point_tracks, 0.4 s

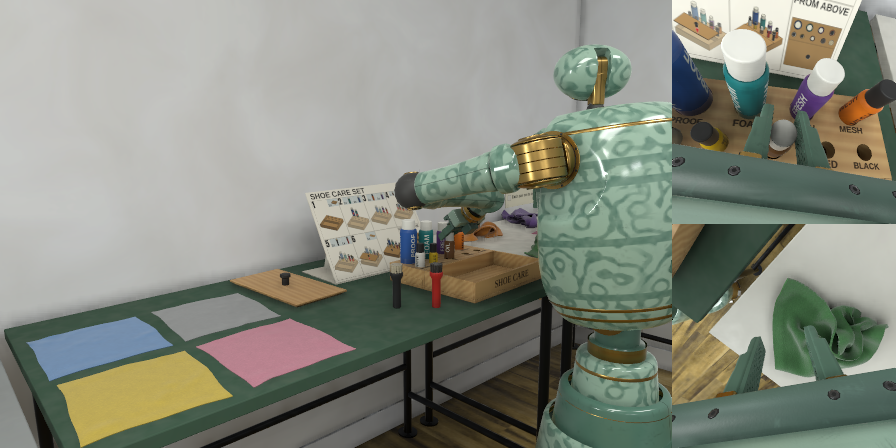R 680 -61 1787, 2 98 18, -14 -17 98, 44. L 339 34 1652, -41 53 75, 83 -12 54, 23. Base. Camera 466, -3 -98 -18
0: (541.2, 168.5, 1.765)
1: (544.6, 206.1, 1.756)
2: (534.8, 203.4, 1.818)
10: (468.5, 213.0, 1.562)
11: (450.4, 233.3, 1.663)
12: (440.2, 235.1, 1.640)
base: (0.000, 0.000, 0.000)

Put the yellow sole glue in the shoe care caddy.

0: (541.2, 168.5, 1.765)
1: (544.6, 206.0, 1.755)
2: (534.8, 203.3, 1.817)
10: (468.7, 216.5, 1.564)
11: (450.1, 236.6, 1.664)
12: (440.9, 238.3, 1.643)
